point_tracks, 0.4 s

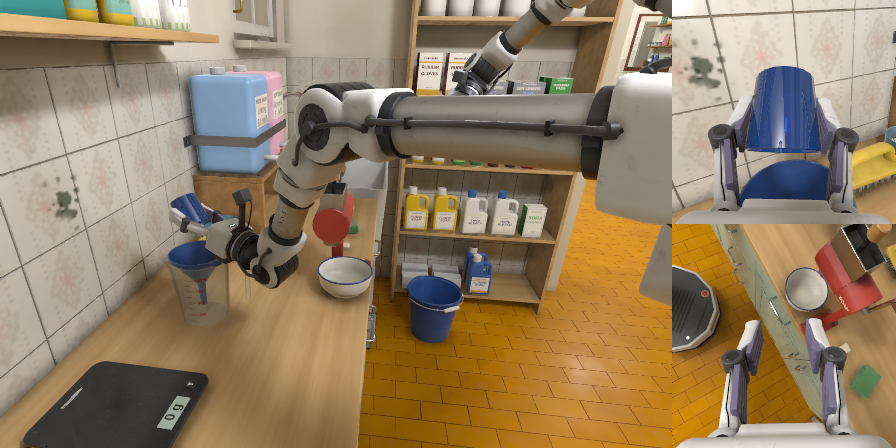R 233 -182 908, -52 84 -14, -80 -42 42, 40. L -292 -21 786, -83 -43 34, 46 -20 86, 54. Camera 537, 1 -92 -40
0: (461.2, 101.7, 0.925)
1: (448.6, 148.0, 0.895)
2: (424.8, 139.2, 0.921)
10: (232.8, 239.2, 0.744)
11: (201.8, 209.2, 0.818)
12: (172.6, 215.8, 0.754)

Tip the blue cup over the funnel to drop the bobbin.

0: (461.3, 101.7, 0.925)
1: (448.6, 148.0, 0.895)
2: (424.8, 139.2, 0.920)
10: (230.3, 239.0, 0.740)
11: (197.8, 209.6, 0.810)
12: (172.1, 215.2, 0.755)
